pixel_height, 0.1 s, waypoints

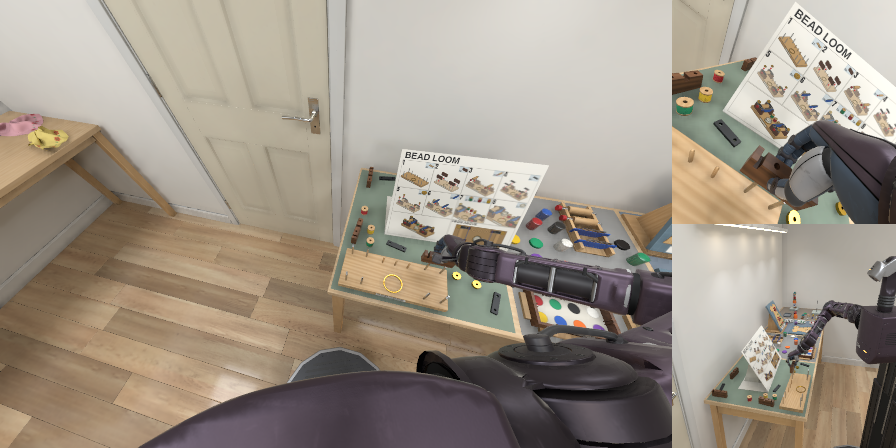R 293 583 295, -10 99 4, 27 -1 96, 13, tips 13 25 104, 19 50 105, 6 51 104, -9 36 47, -18 35 43. Base. Head -8 55. Camera 701, 0 82 57, 100 0 0

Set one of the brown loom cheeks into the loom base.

R437255116501499499488t502517494i499491497m498493498r501499500l501499501 B500501500 E499500
